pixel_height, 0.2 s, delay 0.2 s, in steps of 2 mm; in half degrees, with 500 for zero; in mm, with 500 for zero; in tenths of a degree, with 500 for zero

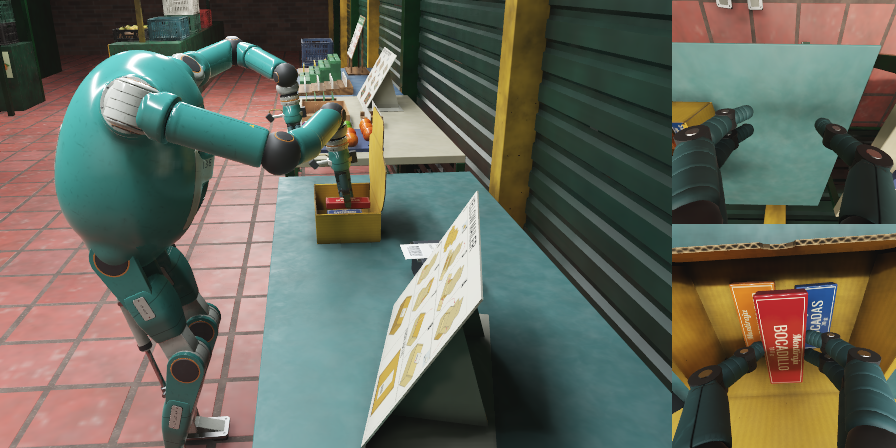R 24 554 1550, 16 99 2, -5 -1 100, 40, tips 0 -29 145, 12 28 146, -12 28 146. L -123 490 1838, 14 99 0, -2 0 100, 68, tips 0 44 146, 12 -42 147, -12 -42 147. Base. Camera 1410, 0 37 93, 100 1 0

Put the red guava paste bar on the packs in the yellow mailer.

R346210411500500500485t500511497i500492498m500491498 L298149460t500500500i500500500m500500500 B500500500
